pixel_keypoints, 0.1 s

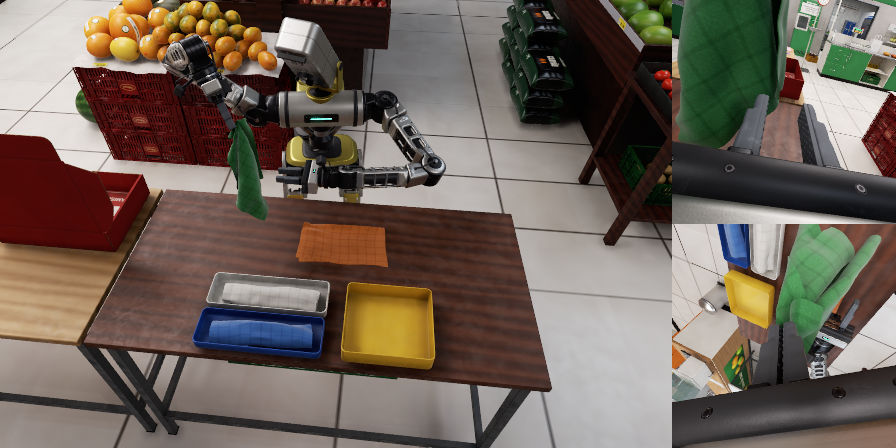R -288 -273 1236, 39 85 35, -24 -27 93, 2. L -174 -155 1425, -100 -6 6, 9 -72 69, 30. Base. Camera 1159, 0 -69 -72

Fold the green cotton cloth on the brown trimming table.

R374288500395351497395350503 L479429499443420497440432502 B500500500
